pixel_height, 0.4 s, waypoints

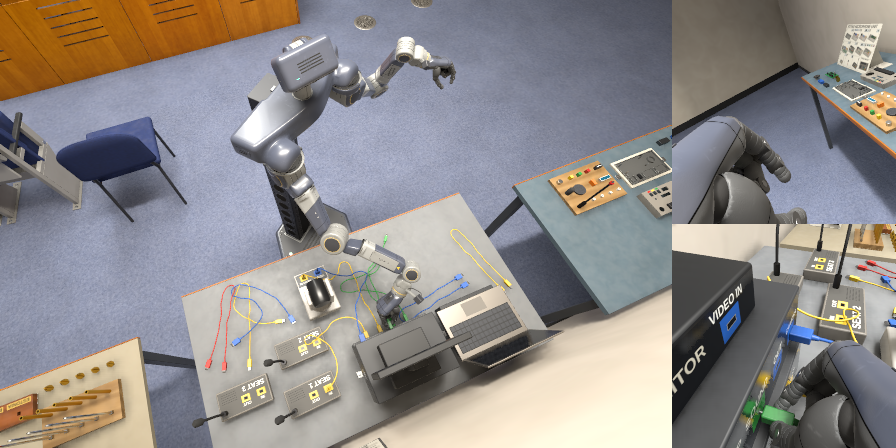R 210 1350 211, 19 83 -52, -93 -1 -35, 0, tips 12 38 123, 15 60 126, 7 45 63, -10 43 56, -22 42 51. L 446 1002 1103, 42 88 -21, -87 34 -35, 14, tips 15 -27 124, 15 -67 125, 6 -43 74, -10 -40 66, -22 -39 60. Base. Camera 1477, 0 90 43, 100 0 0

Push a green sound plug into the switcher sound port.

R392325126499499499500t507527488i506470486r500500500l500500500 L446083474500500500501t499500500i500500500m500500500r500500500l501500499 B500501501
